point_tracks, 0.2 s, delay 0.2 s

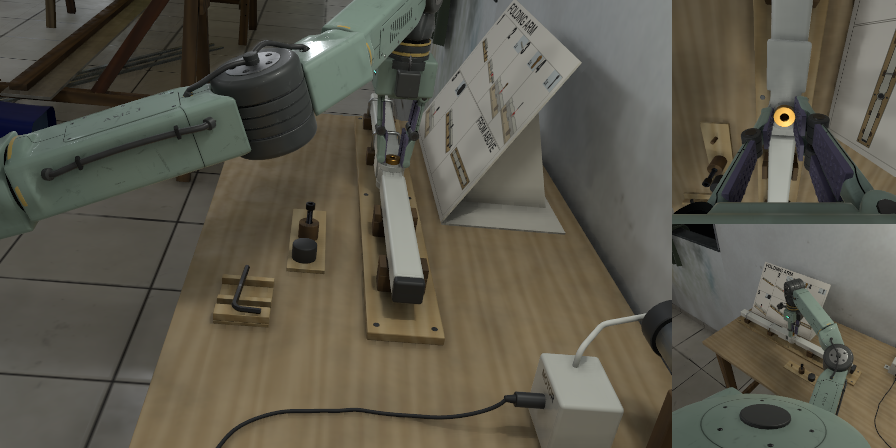R 87 -112 1127, -9 87 48, 99 5 9, 22. Base. Camera 513, 9 -88 -47
0: (403.2, 72.9, 1.070)
1: (378.8, 148.7, 1.125)
2: (406.1, 150.4, 1.129)
base: (0.000, 0.000, 0.000)

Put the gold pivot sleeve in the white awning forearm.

0: (403.1, 73.9, 1.071)
1: (374.7, 149.2, 1.125)
2: (409.8, 151.5, 1.130)
